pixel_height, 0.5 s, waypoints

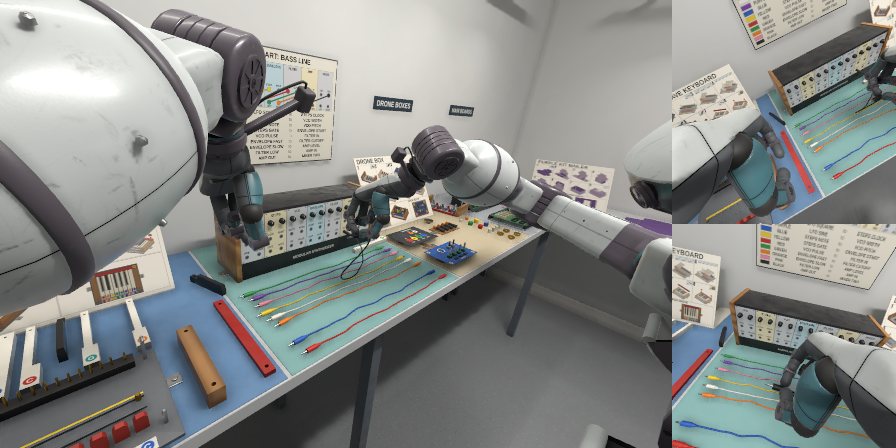R 75 282 649, -25 94 -24, -54 8 84, 0, tips 24 45 133, 29 68 136, 9 56 79. L -116 209 415, 26 96 -6, 58 -21 -79, 8, tips 24 -38 133, 26 -79 135, 8 -54 93. Base. Camera 450, 3 36 93, 100 -7 0

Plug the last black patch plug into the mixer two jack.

R379224159498565498500t501511495i501489493m500500500 L249246241t500500500i500500500m500500500 B500500500
